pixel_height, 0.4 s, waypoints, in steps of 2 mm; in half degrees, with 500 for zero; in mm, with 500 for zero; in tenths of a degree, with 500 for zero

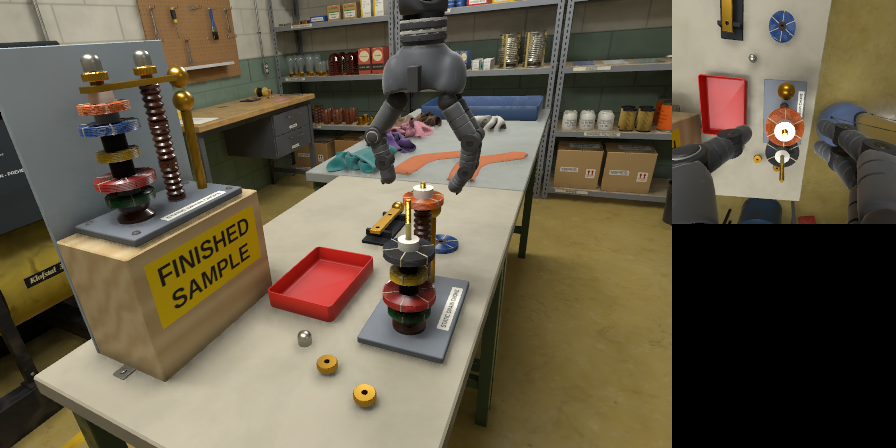R 114 191 587, 0 100 0, 90 0 -44, 83, tips 0 -54 177, 15 52 178, -15 51 178. Base. Camera 1306, -3 41 91, 100 8 0

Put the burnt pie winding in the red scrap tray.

R414161571500500501506t500497500i500503500m500503500 B500500500
